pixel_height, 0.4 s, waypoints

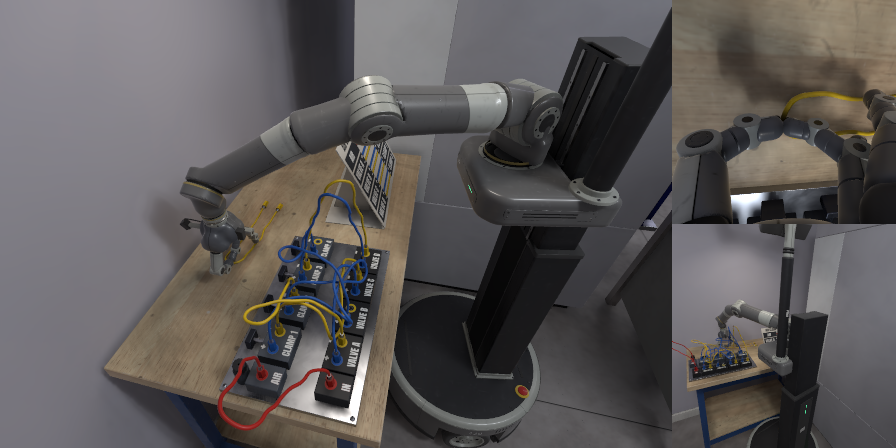R -307 721 684, -3 99 13, 25 -12 96, 0, tips 0 -12 159, 30 95 177, 0 8 161, -30 95 176. Base. Camera 747, -1 65 76, 100 2 0

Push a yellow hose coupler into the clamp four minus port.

R226272018500500500500t500518488i500500500m500472479r500500500 B500500500
